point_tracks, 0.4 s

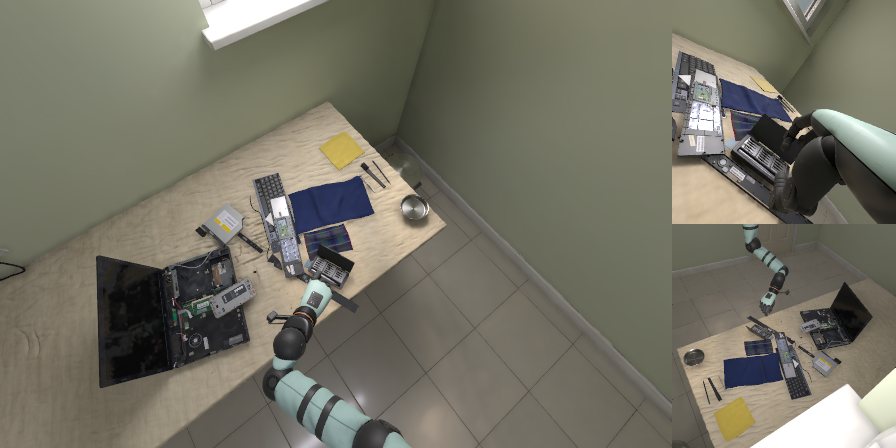R -59 205 848, 9 13 99, 41 -91 8, 17, tips 15 24 108, 23 68 110, 5 44 74, -11 40 66, -27 37 59. Base. Camera 1726, 0 -38 -93
0: (309.5, 292.2, 0.730)
1: (314.0, 292.8, 0.847)
2: (318.8, 282.0, 0.850)
3: (0.015, 0.024, 0.108)
4: (0.023, 0.068, 0.110)
5: (0.005, 0.044, 0.074)
6: (-0.011, 0.040, 0.066)
7: (-0.027, 0.037, 0.059)
base: (0.000, 0.000, 0.000)

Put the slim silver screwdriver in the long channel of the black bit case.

0: (304.3, 307.1, 0.703)
1: (311.4, 299.4, 0.824)
2: (314.1, 287.9, 0.822)
3: (0.016, 0.024, 0.108)
